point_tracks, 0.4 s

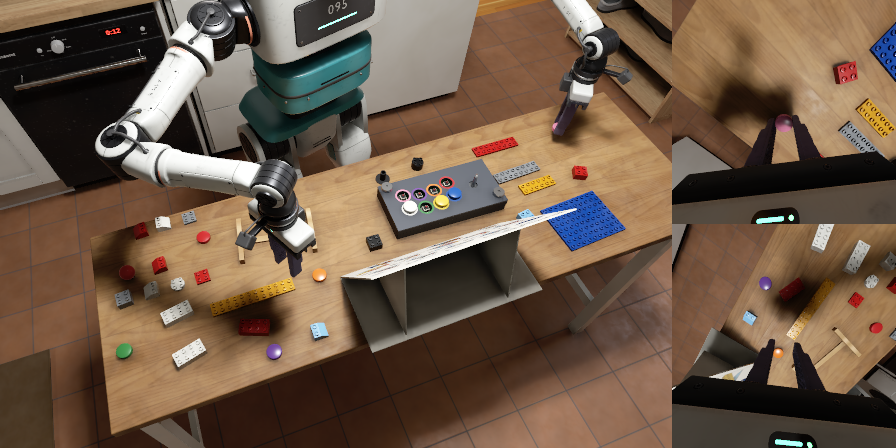R -97 79 1020, 1 56 83, -72 -58 39, 34. L 611 -269 1379, 0 56 83, -30 79 -53, 31. Base. Camera 1046, -1 -55 -83
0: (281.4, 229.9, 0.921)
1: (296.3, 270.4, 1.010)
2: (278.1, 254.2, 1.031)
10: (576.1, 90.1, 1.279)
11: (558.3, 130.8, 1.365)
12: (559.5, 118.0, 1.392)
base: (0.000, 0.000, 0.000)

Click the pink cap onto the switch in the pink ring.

0: (281.4, 229.8, 0.921)
1: (296.3, 270.3, 1.010)
2: (278.1, 254.2, 1.031)
10: (551.1, 80.0, 1.240)
11: (534.7, 118.4, 1.334)
12: (535.6, 113.3, 1.344)
